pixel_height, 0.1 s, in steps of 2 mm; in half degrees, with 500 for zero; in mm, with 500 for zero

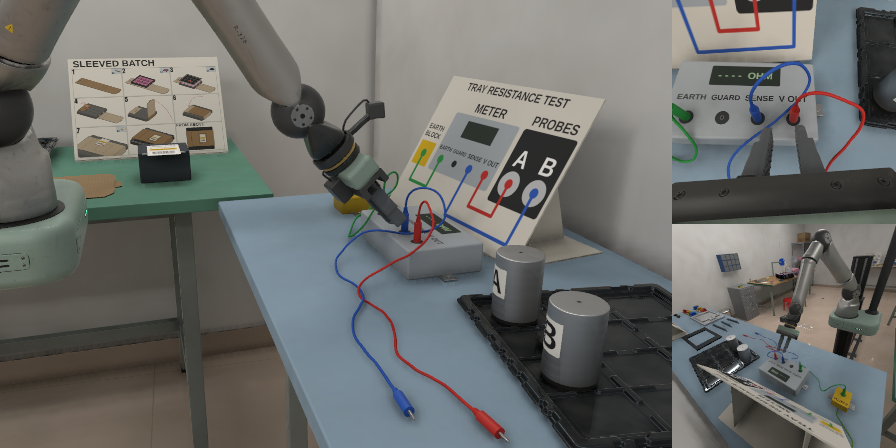R 88 299 937, 63 75 19, 37 -8 -93, 24. Camera 1192, 0 32 95, 100 0 0

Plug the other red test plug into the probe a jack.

R394218449487489506500
